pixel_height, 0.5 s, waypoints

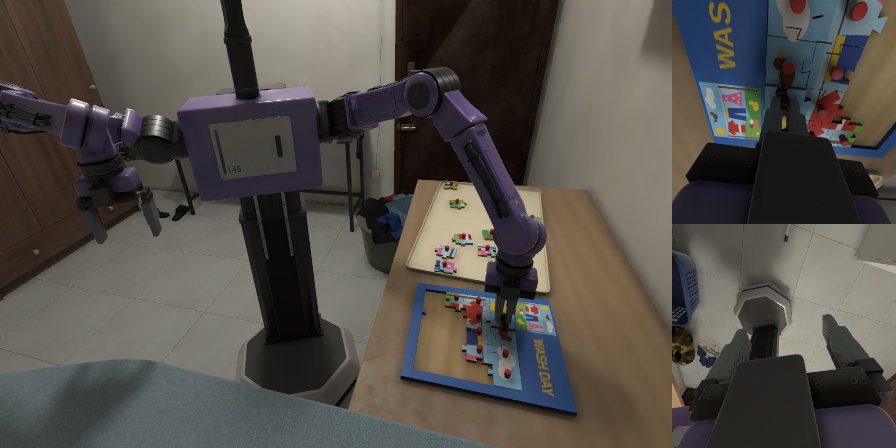R -436 354 629, 0 100 0, -99 0 -15, 94. L 330 614 614, 1 100 0, -93 1 37, 11. Base. Camera 649, -3 50 86, 100 7 0

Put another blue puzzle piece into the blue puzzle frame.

R128231294 L502316027500500500489 B500500500
